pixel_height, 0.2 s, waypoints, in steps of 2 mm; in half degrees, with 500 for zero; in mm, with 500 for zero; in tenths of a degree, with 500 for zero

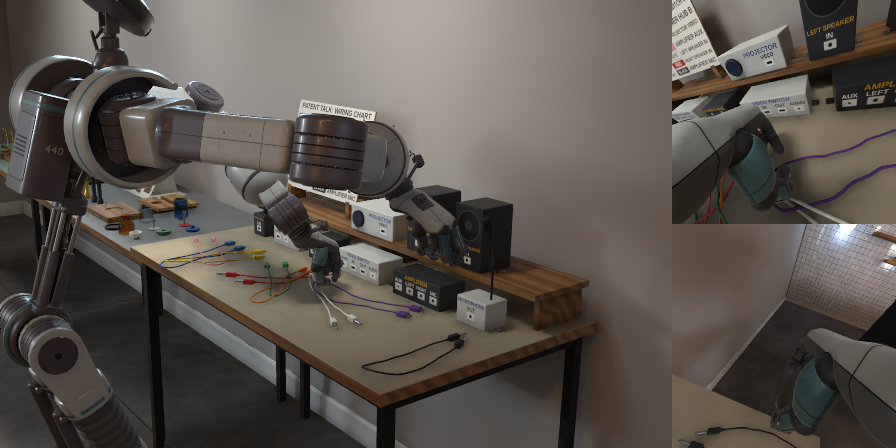R 225 530 1672, 21 97 15, 58 0 -81, 20, tips 24 30 133, 25 87 135, 9 54 93. L -14 745 2163, 17 98 -9, -44 -1 -90, 10, tips 24 -37 133, 26 -79 135, 8 -55 93. Base. Camera 1571, 0 26 97, 100 0 0

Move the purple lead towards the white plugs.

R442262520500500500501t500500500i499501499m500500500 L330287406500502499501t500500500i500500500m500500500 B500500500
